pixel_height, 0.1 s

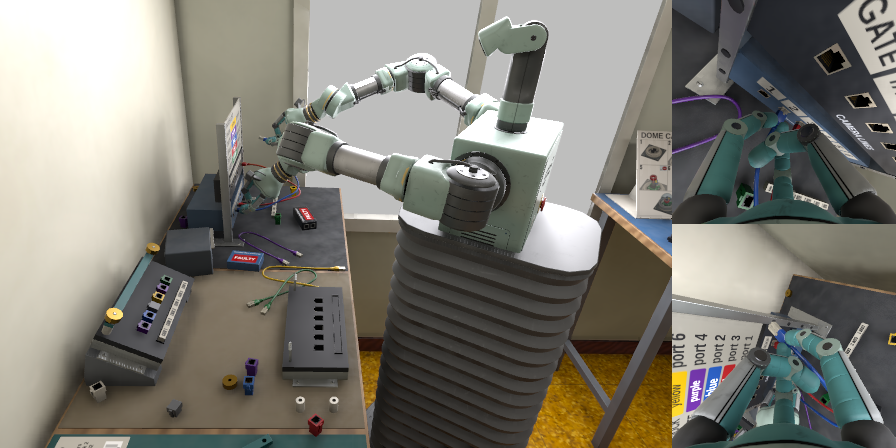R -183 476 1407, -80 57 18, 55 82 -13, 15, tips 0 27 100, 8 5 147, -9 5 147. L -247 618 1216, -73 68 2, -66 -71 24, 24, tips 0 -28 102, 4 -15 146, -13 -11 148. Base. Camera 697, 2 48 88, 100 -5 0

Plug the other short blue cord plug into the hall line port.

R268137220500500500503t500500499i480498489m520498489 L236204080500499502486t500500499i490509494m514506494 B500500500
